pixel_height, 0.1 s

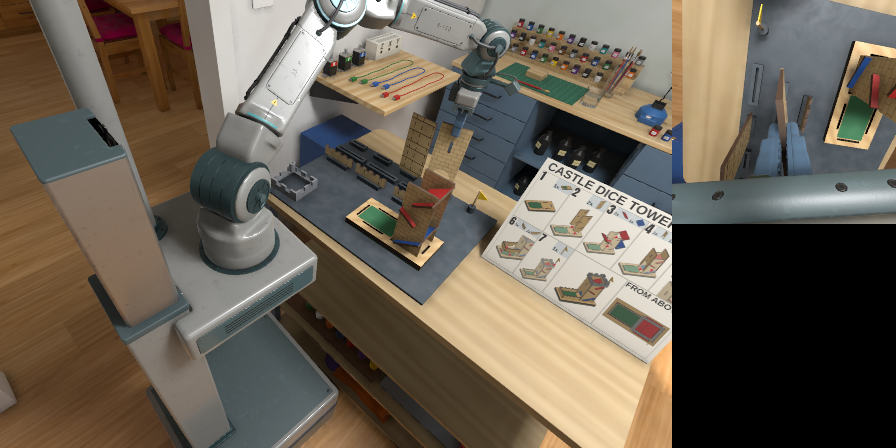R 357 486 853, 0 100 1, -44 1 -90, 5. Base. Camera 754, 6 71 70, 100 -9 0

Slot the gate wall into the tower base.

R450131280499464500495 B500500500
